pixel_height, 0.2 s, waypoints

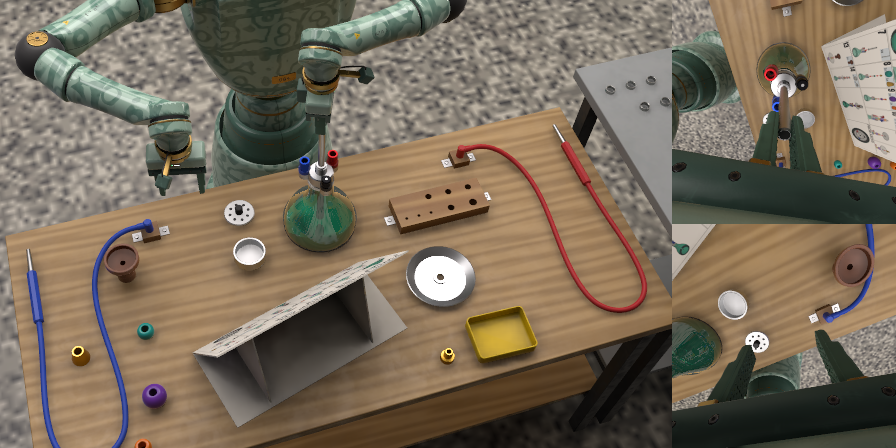R -267 1465 1038, 0 100 -1, -100 0 -9, 68. L 12 1359 1123, 1 100 0, -10 0 -99, 13. Base. Camera 1719, 3 84 55, 100 -3 0

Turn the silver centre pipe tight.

R181187254500500500500 L320124359500556500494 B500500500
